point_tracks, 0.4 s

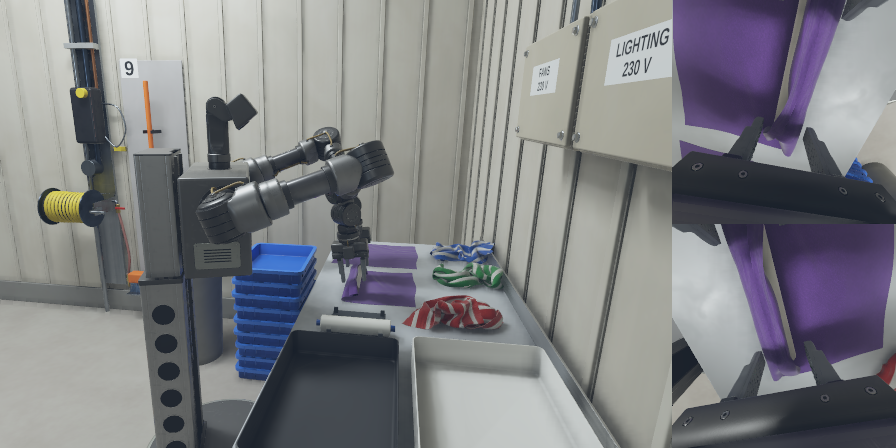R 56 170 1358, 12 96 23, 98 -9 -17, 56. L 74 134 1492, 12 97 23, -98 8 17, 56. Base. Camera 558, 1 -97 -25
0: (348.2, 240.4, 1.330)
1: (341.0, 277.3, 1.364)
2: (364.5, 275.8, 1.351)
10: (352.3, 228.4, 1.464)
11: (345.4, 262.4, 1.498)
12: (367.1, 260.9, 1.486)
base: (0.000, 0.000, 0.000)

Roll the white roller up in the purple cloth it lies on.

0: (351.4, 239.4, 1.328)
1: (343.8, 276.4, 1.362)
2: (367.5, 275.0, 1.349)
10: (355.1, 227.9, 1.462)
11: (348.0, 261.9, 1.496)
12: (369.7, 260.4, 1.484)
